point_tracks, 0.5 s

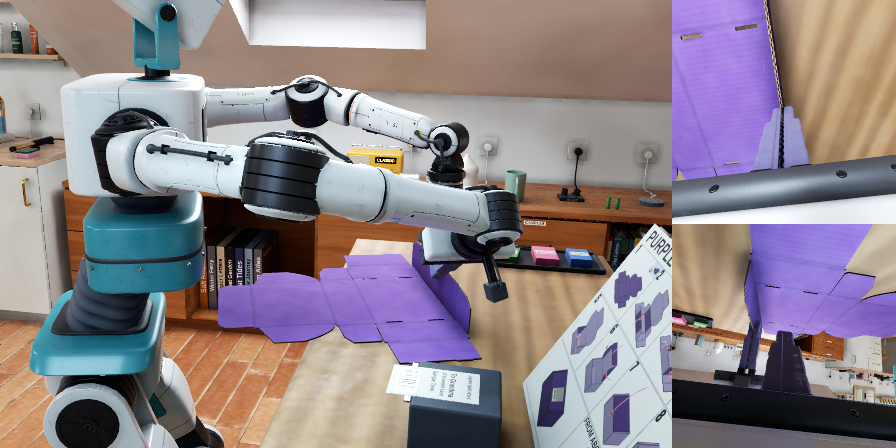R 169 75 1111, -15 32 94, -99 3 -16, 0. L 204 93 1316, -2 96 28, 99 -2 16, 2. Base. Camera 1350, 2 -96 -28
0: (460.5, 247.7, 0.999)
1: (442.9, 268.3, 1.113)
2: (431.3, 268.8, 1.109)
10: (443.1, 211.0, 1.283)
11: (444.6, 270.1, 1.318)
12: (433.5, 270.5, 1.314)
base: (0.000, 0.000, 0.000)

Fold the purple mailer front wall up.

0: (445.4, 254.7, 1.063)
1: (430.3, 270.9, 1.178)
2: (419.3, 271.3, 1.175)
10: (446.0, 210.8, 1.282)
11: (461.4, 268.1, 1.321)
12: (430.6, 271.4, 1.312)
